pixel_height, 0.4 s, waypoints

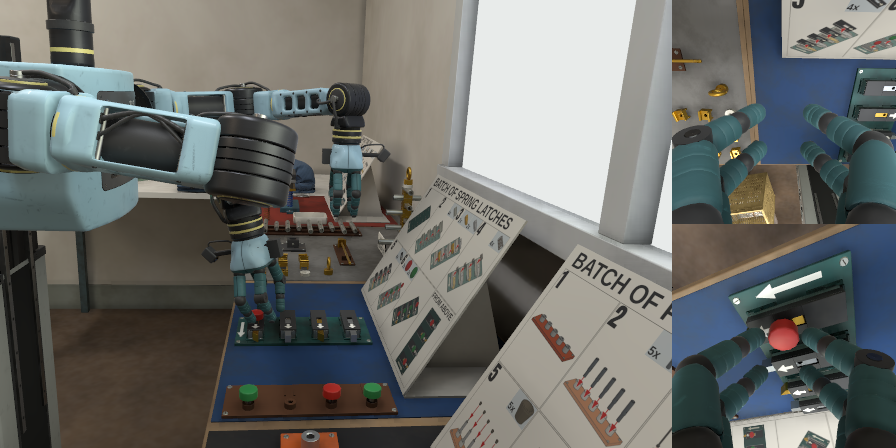R -106 369 863, 24 97 -6, 23 0 97, 29, tips 19 -23 131, 19 22 131, -19 22 131, -19 -22 131. L 26 229 1093, 0 100 -1, 10 -1 -99, 30, tips 19 23 131, 19 -23 131, -19 -23 131, -19 23 131. Base. Camera 419, 1 24 97, 100 -4 0

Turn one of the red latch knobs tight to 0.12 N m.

R265309050500499500491t500505500i500495500m500496500r500505500 L343207189500500500501t500501500i500500500m500500500 B500500500
